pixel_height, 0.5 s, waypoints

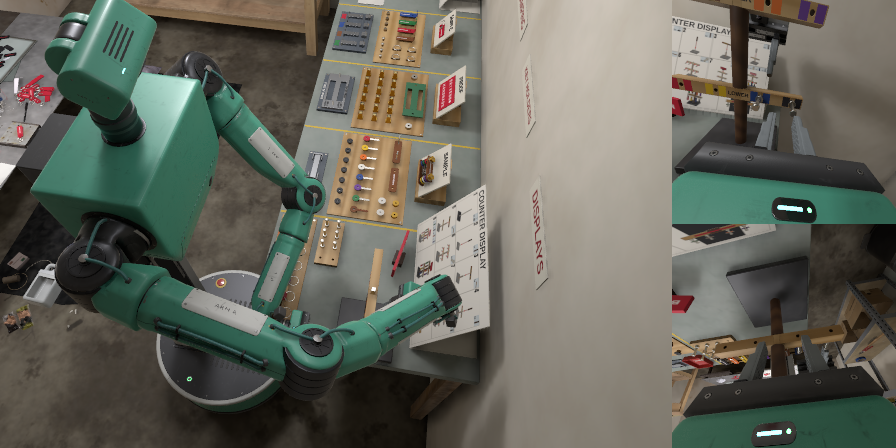R 140 1114 402, -48 87 8, -16 0 -99, 50. L 4 1161 354, 98 5 -17, -17 0 -99, 24. Base. Camera 1299, 1 85 52, 100 -1 0

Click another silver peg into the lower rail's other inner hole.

R387288171501500501500 L329312125506500539502 B500500500
